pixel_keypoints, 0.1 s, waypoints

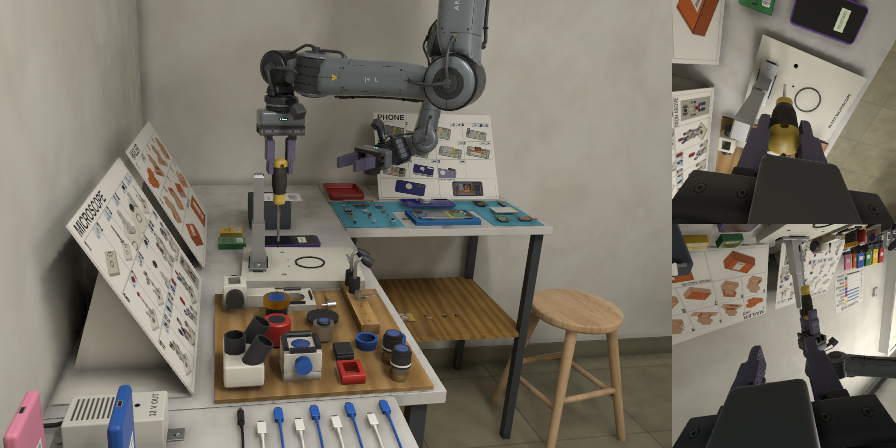R 34 -157 1553, -68 25 -69, 73 24 -64, 46. L -121 -122 1282, -5 95 31, 95 -5 30, 32. Base. Camera 515, 5 -95 -31

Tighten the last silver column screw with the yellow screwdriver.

R541398500502406500521412500 L445333485450415494438420477 B500500500
